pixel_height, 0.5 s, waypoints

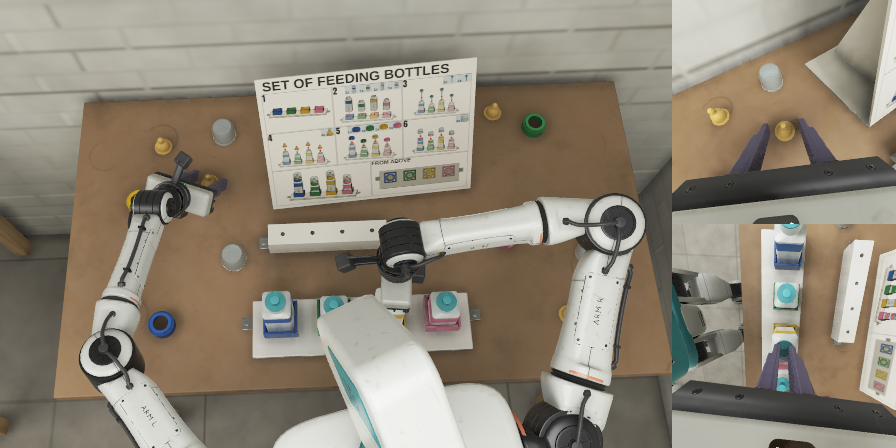R 81 1282 388, 0 100 0, 7 0 100, 15. L -292 1424 685, 20 79 58, 94 0 -33, 54. Base. Camera 1446, -1 93 38, 100 1 0

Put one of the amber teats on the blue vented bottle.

R391294164500500500518 L207179021500500500464 B500500500
